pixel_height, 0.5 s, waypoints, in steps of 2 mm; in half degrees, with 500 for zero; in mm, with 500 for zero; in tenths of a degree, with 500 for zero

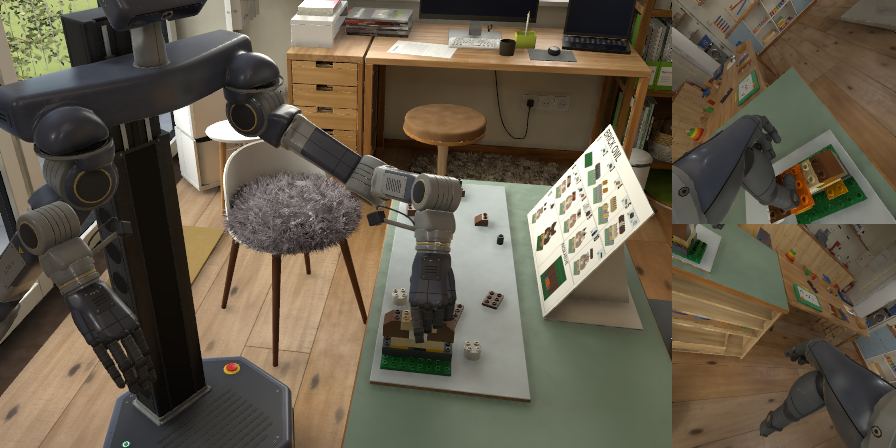R -335 707 763, 0 100 0, 76 0 -64, 96, tips 15 -12 123, 21 106 124, 4 106 125, -13 107 122, -28 104 102. L 144 739 876, 1 100 2, 13 -2 99, 33, tips 15 -14 108, 15 -80 110, 6 -44 74, -10 -40 66, -21 -39 59. Base. Camera 1601, 0 51 86, 100 0 0

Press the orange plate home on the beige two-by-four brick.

R126359447500501500500 L420316444498500501502t500501504i500500500m500500500r500500499l500500500 B500500499
